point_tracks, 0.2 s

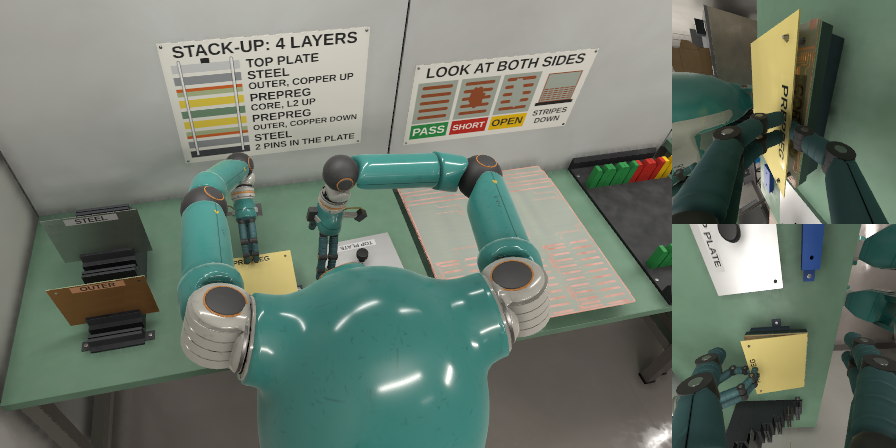R -40 57 1186, -21 67 71, 21 74 -64, 126, tips 0 -75 146, 12 74 147, -12 74 147. L -212 84 1303, 15 98 -9, -15 11 98, 0, tips 0 8 146, 12 -7 146, -12 -7 145. Base. Camera 1115, 3 -66 -75
0: (328.1, 211.9, 1.101)
1: (311.7, 224.1, 1.233)
2: (323.9, 273.7, 1.140)
3: (0.000, -0.075, 0.146)
4: (0.012, 0.074, 0.147)
5: (-0.012, 0.074, 0.147)
10: (243.9, 209.4, 1.313)
11: (250.4, 256.6, 1.312)
12: (250.4, 256.2, 1.293)
13: (0.000, 0.008, 0.146)
14: (0.012, -0.007, 0.146)
15: (-0.012, -0.007, 0.145)
base: (0.000, 0.000, 0.000)

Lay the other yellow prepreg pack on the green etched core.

0: (328.1, 212.1, 1.101)
1: (311.7, 224.2, 1.233)
2: (323.9, 273.8, 1.140)
10: (243.9, 209.1, 1.312)
11: (250.4, 256.4, 1.312)
12: (250.3, 256.0, 1.292)
13: (0.000, 0.005, 0.145)
14: (0.012, -0.005, 0.145)
15: (-0.012, -0.005, 0.144)
